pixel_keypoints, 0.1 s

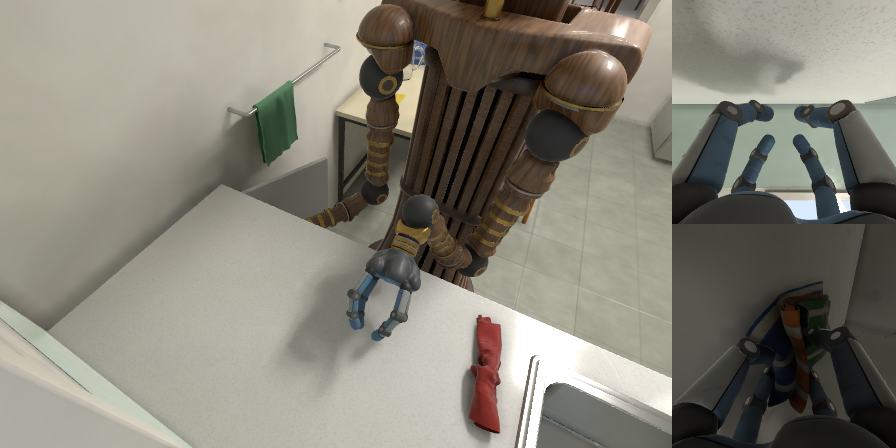R -347 303 1273, -47 87 12, -85 -41 -34, 20, tips 0 -7 175, 32 3 179, 4 32 180, -9 4 176. L 73 225 743, -43 89 -13, 79 44 43, 48, tips 0 34 179, 34 0 179, 0 -34 179, -33 0 179. Camera 1701, 0 -67 -75

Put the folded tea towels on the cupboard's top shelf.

R422578500410620498404617502t500508495i504497499m496504499r516496490 L554577500542658498521645502t500500500i500500500m500499500r499500500
